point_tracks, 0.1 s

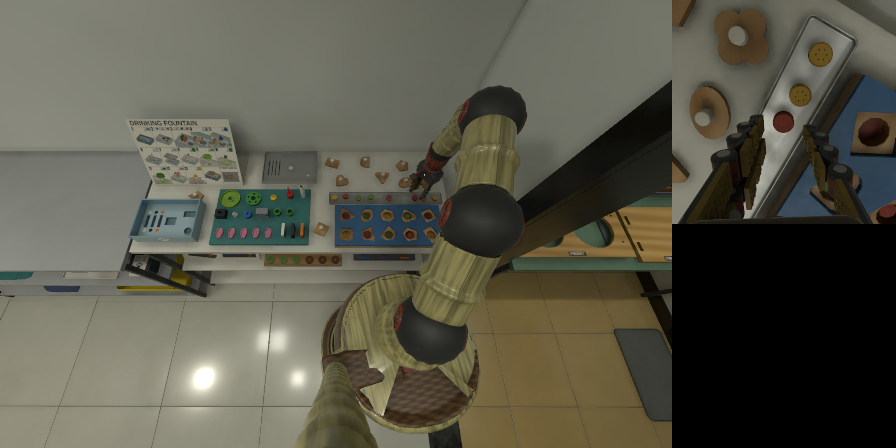R 362 -142 1159, 0 40 91, 50 79 -35, 40. Base. Camera 1866, 0 -41 -91
0: (426.2, 175.0, 1.050)
1: (413.4, 185.5, 1.170)
2: (421.7, 195.7, 1.149)
base: (0.000, 0.000, 0.000)

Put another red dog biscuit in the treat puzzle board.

0: (425.1, 176.8, 1.061)
1: (412.6, 187.0, 1.181)
2: (420.7, 197.2, 1.160)
